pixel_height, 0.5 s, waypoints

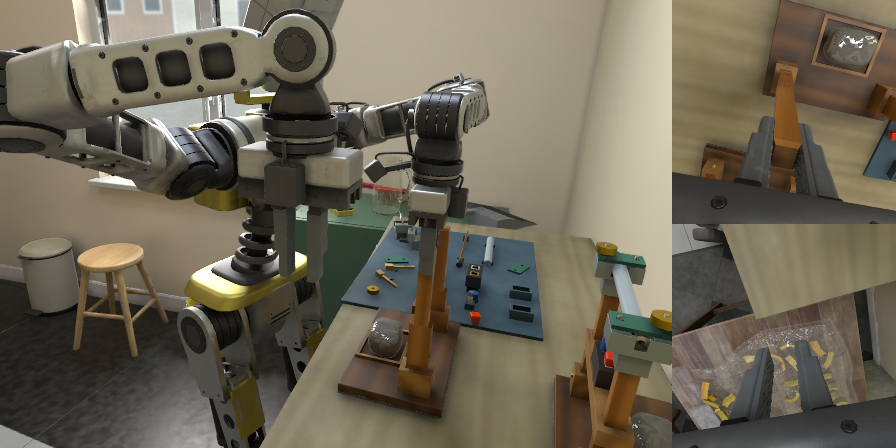R -32 208 443, 0 100 0, 94 0 -34, 20. L 139 287 631, 0 100 0, 34 0 94, 18. Base. Camera 532, 1 34 94, 100 -2 0

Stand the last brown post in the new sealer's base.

R300265323500500500500 L424281213500500500483 B500500500
